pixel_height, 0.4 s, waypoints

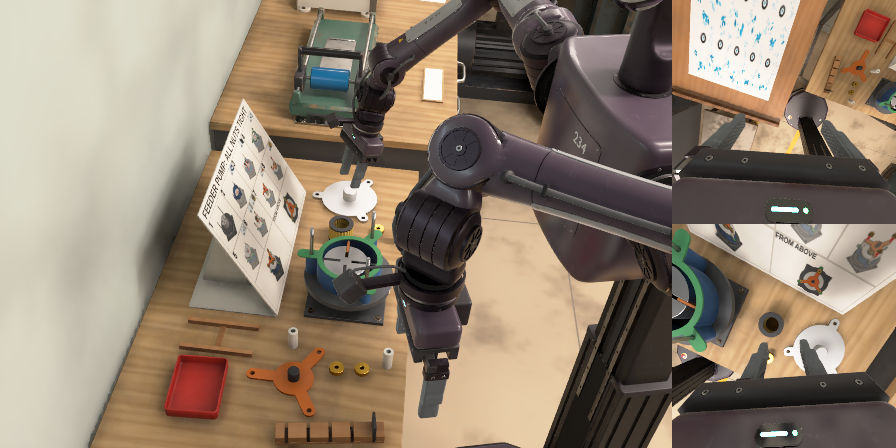R 73 1092 1406, -22 97 -10, -43 0 90, 44. L 118 703 561, 0 100 0, -14 0 99, 110. Base. Camera 1245, 2 66 75, 100 -4 0

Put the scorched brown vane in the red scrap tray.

R349183201480438521500 L415363542500500500500 B500500500
